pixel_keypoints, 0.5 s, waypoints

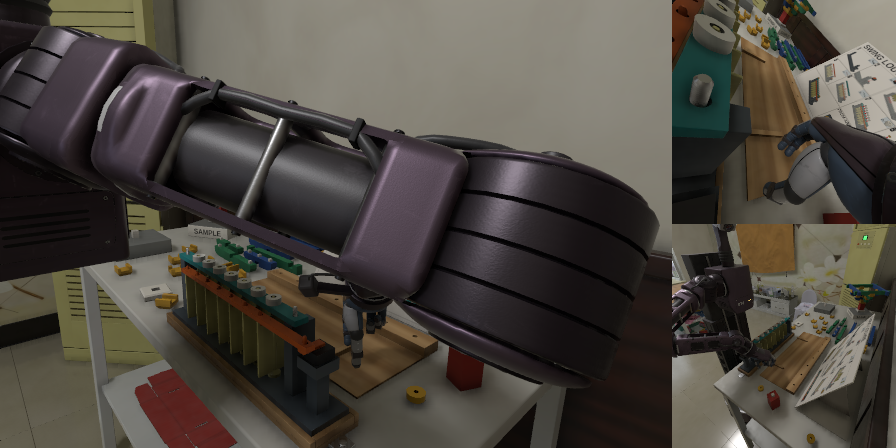R 26 177 578, -3 97 23, -4 -23 97, 42, tips 12 12 104, 20 67 105, 5 67 105, -9 33 56, -18 33 50. Base. Camera 1143, 2 -97 -23

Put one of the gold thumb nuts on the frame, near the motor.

R630507575619632576624607568t500500500i500500500m500500500r500500500l500500500
